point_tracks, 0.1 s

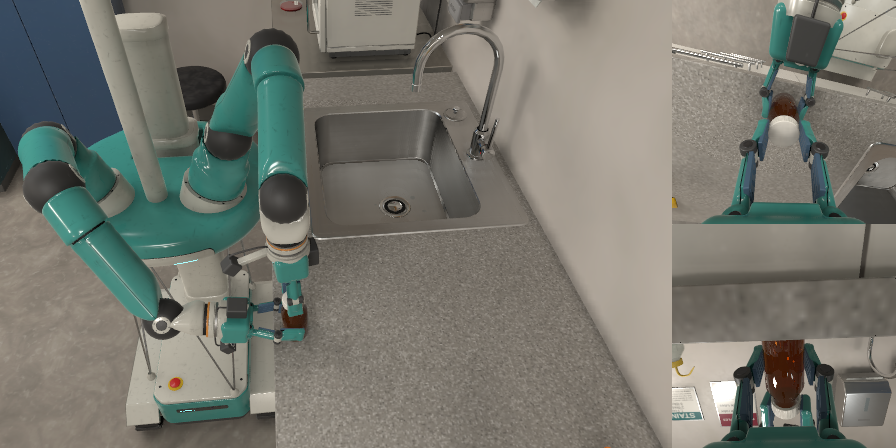R -75 179 945, 98 5 20, -11 -70 70, 46. L -77 129 894, -1 71 71, -28 -68 68, 37. Camera 1741, 1 -71 -71
0: (228.6, 318.8, 0.920)
1: (295.6, 335.0, 0.921)
2: (293.7, 305.1, 0.968)
10: (287.2, 250.6, 0.810)
11: (287.5, 284.0, 0.914)
12: (294.7, 309.4, 0.875)

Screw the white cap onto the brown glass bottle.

0: (228.7, 318.9, 0.920)
1: (295.6, 332.9, 0.925)
2: (293.9, 307.3, 0.965)
10: (286.6, 250.8, 0.810)
11: (284.9, 287.0, 0.909)
12: (296.3, 306.5, 0.879)
